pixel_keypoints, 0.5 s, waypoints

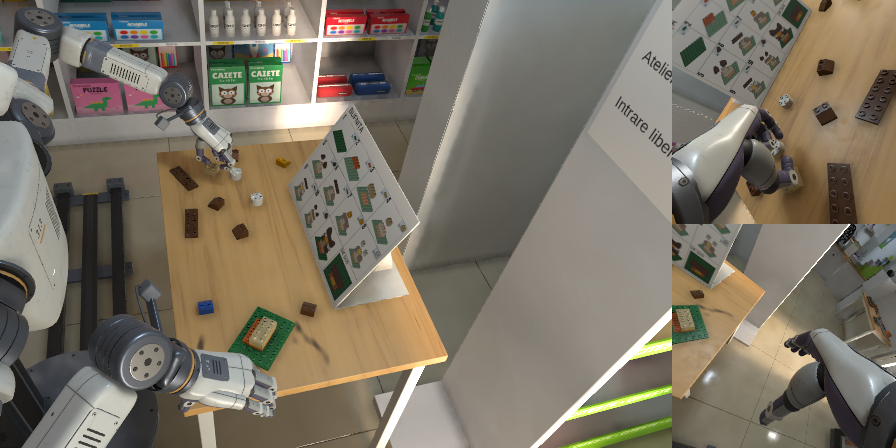R -162 255 794, -12 68 73, 96 -10 26, 96, tips 15 -12 123, 21 106 124, 4 106 125, -13 107 122, -28 104 102. L -321 -152 1440, -12 68 73, -94 -32 15, 16, tips 17 -25 107, 17 -68 108, 6 -44 74, -10 -40 66, -21 -38 59. Base. Camera 1035, 12 -68 -72

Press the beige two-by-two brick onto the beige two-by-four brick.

R388696500 L374350529370400527382406527t500500500i500500500m500500500r500500500l501500500 B500500500
